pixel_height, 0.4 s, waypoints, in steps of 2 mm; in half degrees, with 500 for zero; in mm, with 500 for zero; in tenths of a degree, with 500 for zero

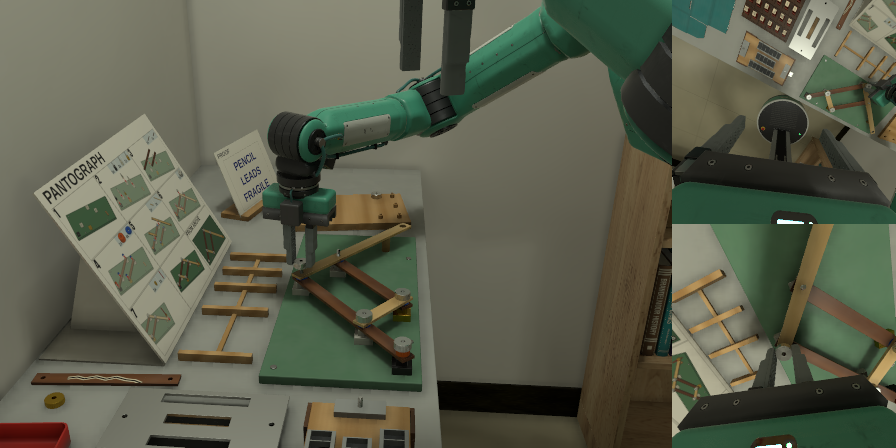R -61 501 1012, 0 100 1, 95 0 -31, 23. L 90 124 660, 0 100 0, -22 0 98, 110. Base. Camera 1361, 0 40 92, 100 0 0

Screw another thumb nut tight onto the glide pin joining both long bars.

R298257429500500500477 L429068619500500500500 B500500500
